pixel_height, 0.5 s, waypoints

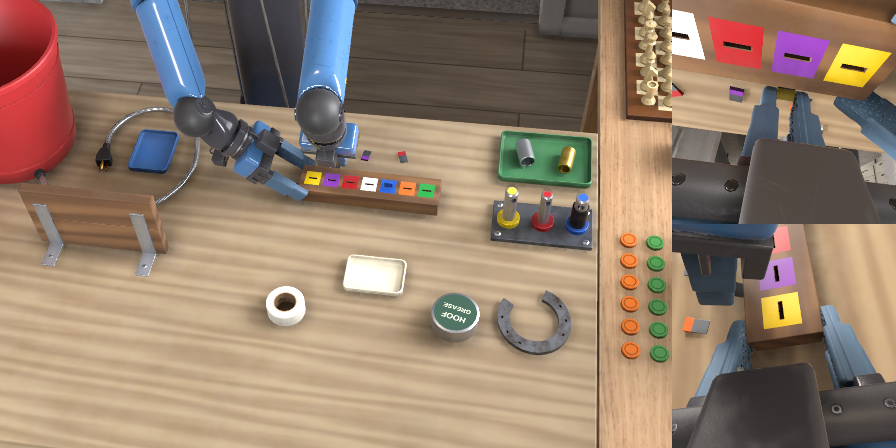R -130 1312 1138, 78 61 -15, -19 0 -98, 60. L -68 1301 1177, 8 91 40, -98 0 19, 14. Camera 1338, -4 79 62, 100 5 0

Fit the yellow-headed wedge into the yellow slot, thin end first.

R302178023500500501490 L334155053466500506498
